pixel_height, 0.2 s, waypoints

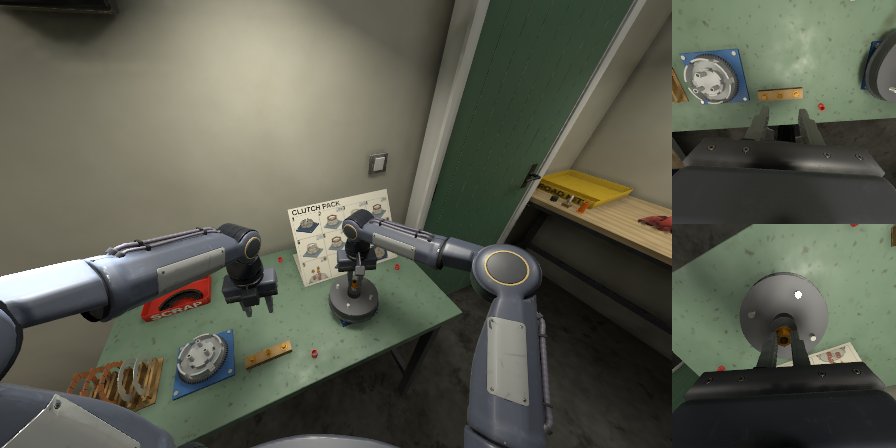R 60 572 468, 0 100 0, -100 0 -9, 18. L -193 511 330, -1 100 1, 97 0 23, 41. Base. Camera 704, 0 59 81, 100 0 0

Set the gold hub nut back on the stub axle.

R354281129500500500482 L259308193 B500500500
